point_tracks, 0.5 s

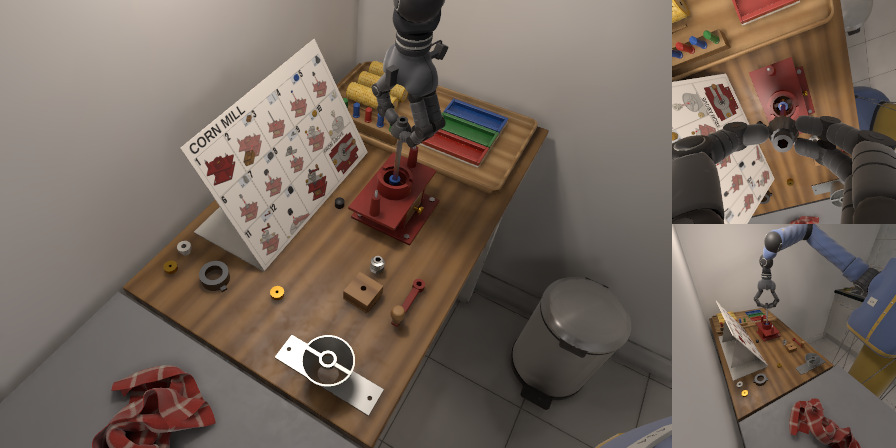R 128 -181 989, 0 64 77, 58 62 -52, 30, tips 0 -30 159, 15 23 161, -15 24 161. Base. Camera 873, 0 -64 -77
0: (408.2, 75.4, 0.896)
1: (393.1, 122.2, 1.002)
2: (410.1, 136.0, 0.975)
3: (0.000, -0.030, 0.159)
4: (0.015, 0.023, 0.161)
5: (-0.015, 0.024, 0.161)
base: (0.000, 0.000, 0.000)

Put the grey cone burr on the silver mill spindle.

0: (407.4, 84.1, 0.910)
1: (394.8, 131.3, 1.012)
2: (406.7, 141.2, 0.993)
3: (0.000, -0.021, 0.155)
4: (0.015, 0.017, 0.158)
5: (-0.015, 0.016, 0.157)
